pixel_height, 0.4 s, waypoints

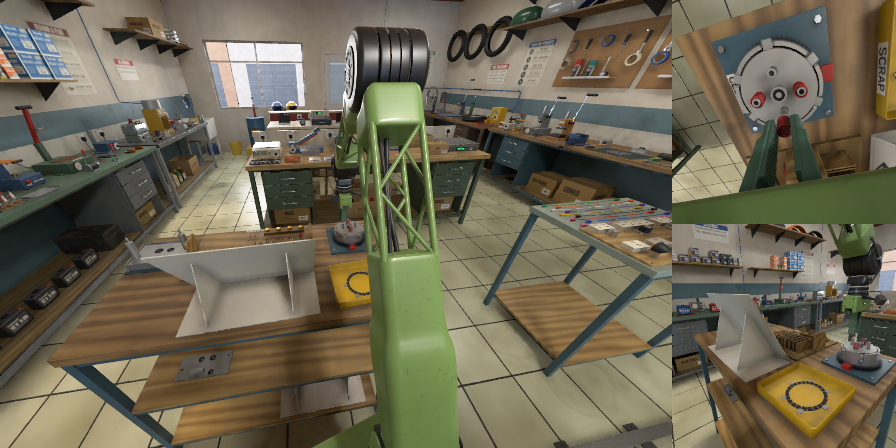R 31 512 838, 0 100 0, 16 0 -99, 17. Base. Head -22 32. Camera 623, 0 54 84, 100 0 0

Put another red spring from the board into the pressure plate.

R342224086500500500493 B500500500
